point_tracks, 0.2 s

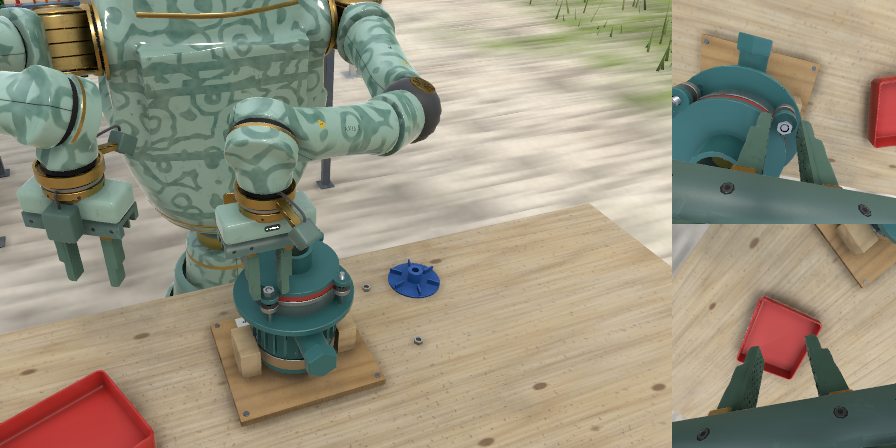R -286 56 723, -4 81 59, 99 13 -10, 42. L -86 78 776, -3 82 58, -93 19 -33, 26. Base. Camera 720, 4 -81 -58
0: (73.5, 185.1, 0.652)
1: (70.1, 266.8, 0.726)
2: (119.4, 273.8, 0.720)
10: (265.0, 206.1, 0.707)
11: (250.5, 288.5, 0.768)
12: (285.1, 280.4, 0.783)
base: (0.000, 0.000, 0.000)

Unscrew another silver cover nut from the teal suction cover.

0: (73.5, 185.4, 0.652)
1: (70.0, 267.1, 0.726)
2: (119.3, 274.0, 0.720)
10: (265.2, 205.5, 0.707)
11: (250.6, 282.4, 0.778)
12: (286.1, 285.8, 0.774)
